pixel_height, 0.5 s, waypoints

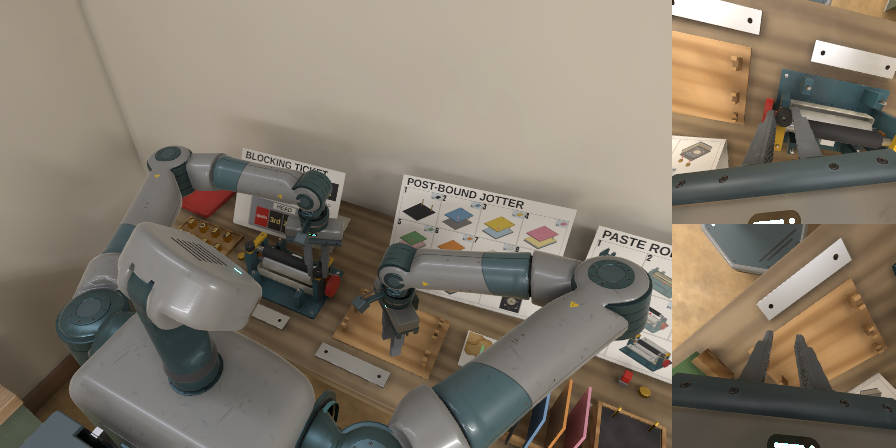R 107 908 571, 0 100 0, -30 0 95, 34. L -63 874 759, 0 100 0, -99 0 13, 25. Base. Camera 992, -1 68 73, 100 2 0

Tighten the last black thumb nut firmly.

R390341085501500500500 L317270118499571501490 B500500500
